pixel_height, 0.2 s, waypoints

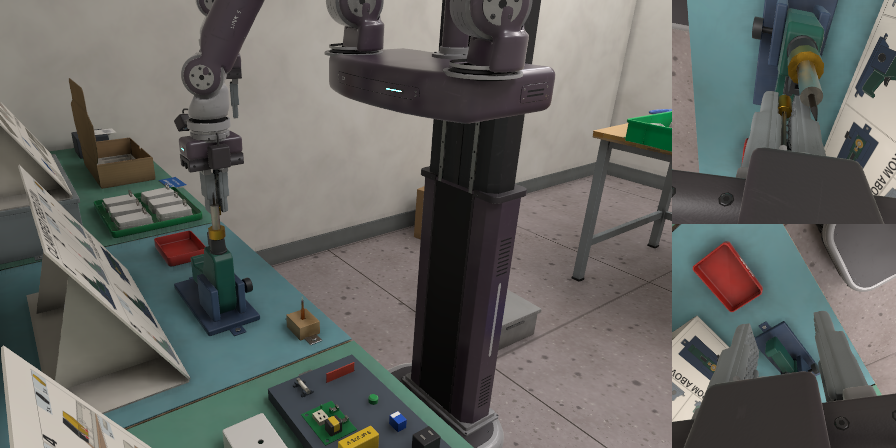R -247 237 1147, 0 100 0, 98 0 18, 46. L -210 341 865, -1 100 0, -84 0 -54, 11. Base. Camera 553, 0 40 92, 100 0 0

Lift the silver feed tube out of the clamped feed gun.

R221111316 L234192232500500499489
